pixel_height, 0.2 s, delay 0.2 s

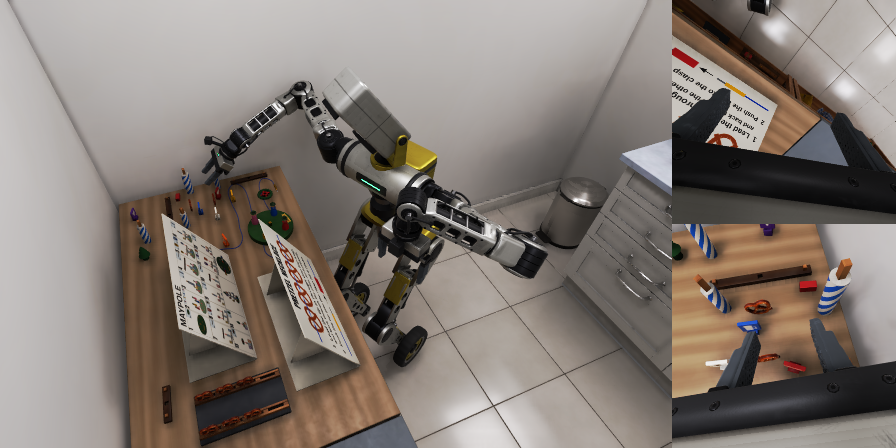R -497 1020 1250, -70 69 -19, -36 -11 93, 55. L 159 832 665, 0 100 0, 72 0 -69, 110. Base. Camera 1147, 0 72 70, 100 1 0

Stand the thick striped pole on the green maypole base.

R200170128491534505500 L400264315 B500500500
